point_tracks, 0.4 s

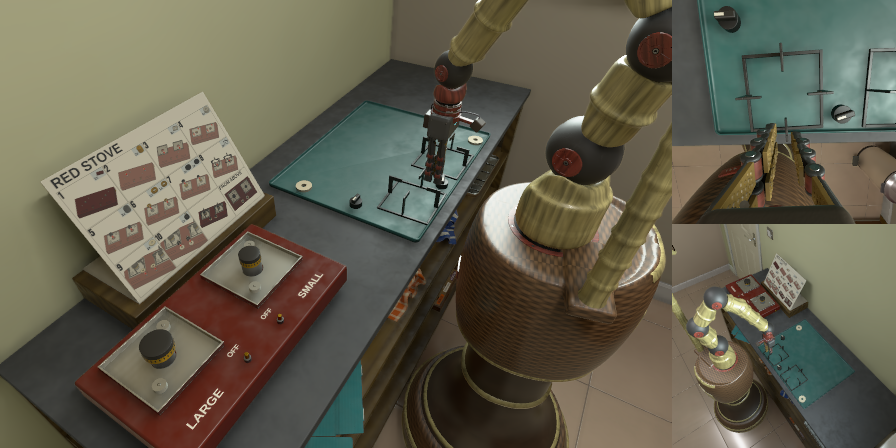R 259 -132 1168, 1 75 67, 51 -57 64, 19. Base. Camera 816, -2 -74 -67
0: (441.6, 131.3, 1.088)
1: (431.9, 175.9, 1.156)
2: (437.4, 168.4, 1.180)
base: (0.000, 0.000, 0.000)

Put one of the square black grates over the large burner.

0: (441.5, 133.5, 1.095)
1: (432.1, 177.5, 1.163)
2: (437.5, 169.8, 1.188)
